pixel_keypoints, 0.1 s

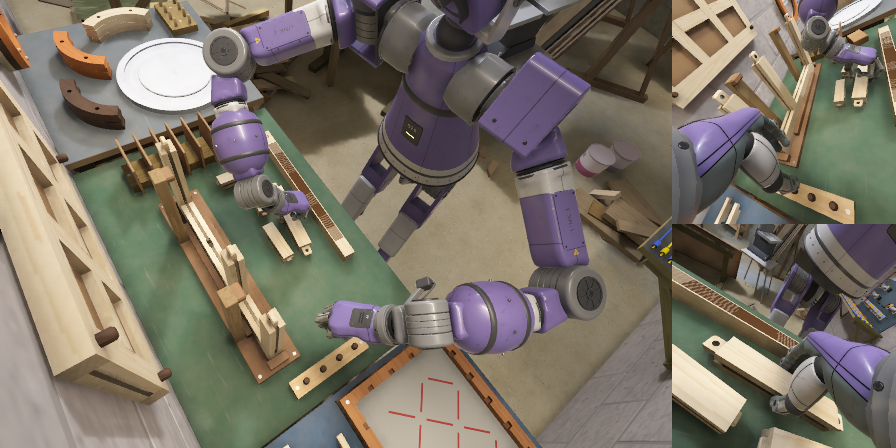R -127 -21 1048, -15 49 86, 88 -33 35, 32, tips 15 21 124, 24 68 126, 6 69 126, -10 40 66. L 16 206 754, -15 50 86, 96 29 0, 46, tips 15 -16 125, 23 -77 126, 7 -77 125, -10 -40 66. Base. Camera 927, 15 -50 -85

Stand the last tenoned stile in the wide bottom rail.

R456451500448490503459485497t503534489i498485495m499486494r500500497 L519625500524660500490643500i500500500r500500499
